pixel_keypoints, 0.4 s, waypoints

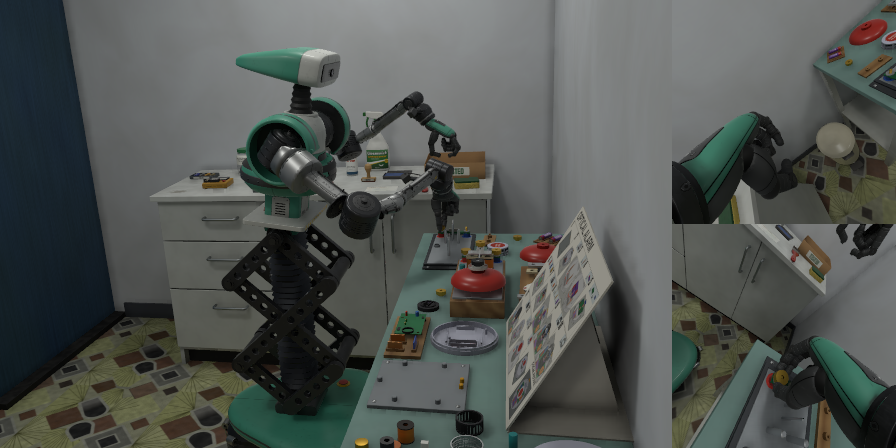R 317 5 2088, 7 96 27, 27 -28 92, 17, tips 16 33 124, 23 65 124, 7 66 125, -10 40 61, -21 40 55. L 369 -223 2336, 7 96 28, -94 -3 33, 12, tips 18 -28 106, 18 -66 108, 6 -43 74, -9 -40 66, -22 -39 59. Base. Camera 648, -7 -96 -28

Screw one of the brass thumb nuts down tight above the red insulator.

R602444500601503505606500496t501510497i500498499m500495498r500501496l500501497 L606348500601401501613401500i500500499m500500500r500500500l500500499 B500500500
